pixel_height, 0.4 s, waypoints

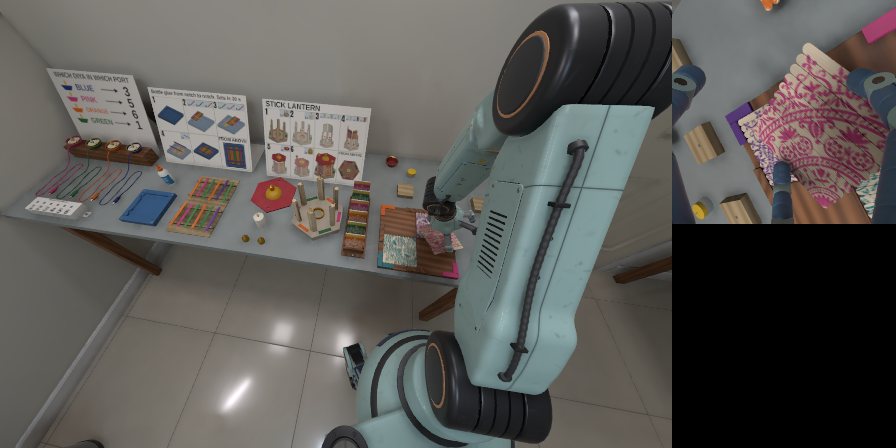R 379 636 387, 50 86 12, -82 51 -24, 117, tips 0 -73 146, 56 29 148, -56 29 148. Base. Camera 725, 0 84 55, 100 0 0

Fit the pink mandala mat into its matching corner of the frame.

R445247066503546491485t500500500i488498501m512497501 B500500500
